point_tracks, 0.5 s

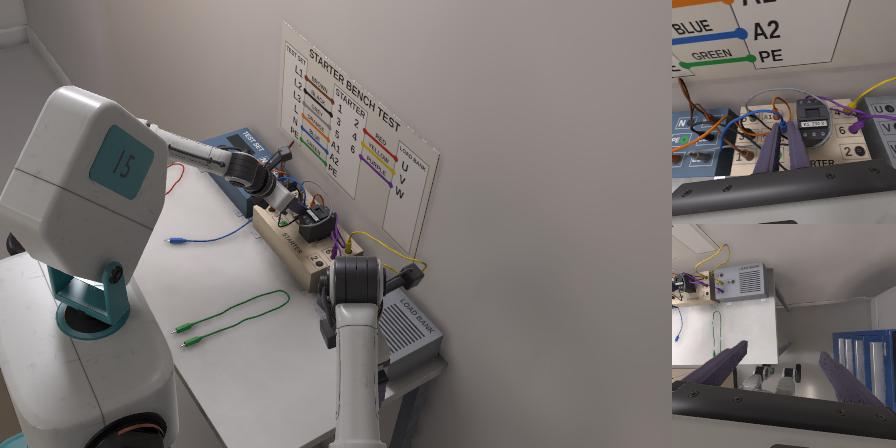R 27 206 1111, 1 53 85, 37 79 -49, 128. L -85 -37 1771, 43 30 85, 63 57 -52, 13. Base. Camera 1309, 10 -73 -68
0: (353.9, 328.3, 1.010)
1: (334.7, 319.0, 1.148)
2: (372.7, 406.5, 1.075)
10: (273.7, 190.6, 1.669)
11: (303.4, 211.5, 1.762)
12: (295.0, 203.7, 1.779)
base: (0.000, 0.000, 0.000)

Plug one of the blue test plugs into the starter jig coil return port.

0: (353.8, 328.3, 1.010)
1: (334.6, 319.1, 1.148)
2: (372.6, 406.5, 1.075)
10: (269.4, 189.0, 1.684)
11: (297.6, 208.2, 1.781)
12: (292.5, 203.5, 1.792)
